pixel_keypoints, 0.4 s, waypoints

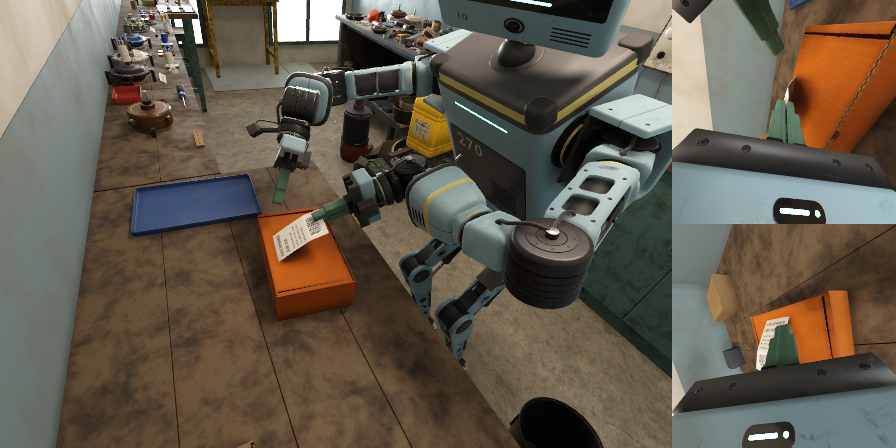R -121 -54 734, -21 97 -11, -27 5 96, 0. L -35 -14 709, -92 39 -4, 26 68 69, 0. Base. Camera 574, 7 -77 -64

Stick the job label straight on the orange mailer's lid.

R457423454443508453442508455 L537471529485507526483500533 B500500501
